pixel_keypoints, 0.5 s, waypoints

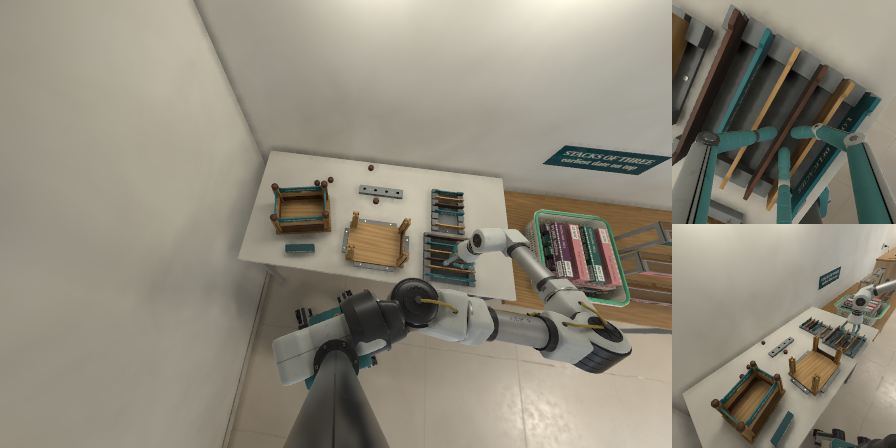R 505 165 1112, 1 38 92, -15 91 -38, 22, tips 0 -17 200, 15 8 199, -15 9 199. Base. Camera 1134, -1 -39 -92

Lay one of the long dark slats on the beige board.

R625543503612551500613558506t500510500i494496500m508496500 B500500500
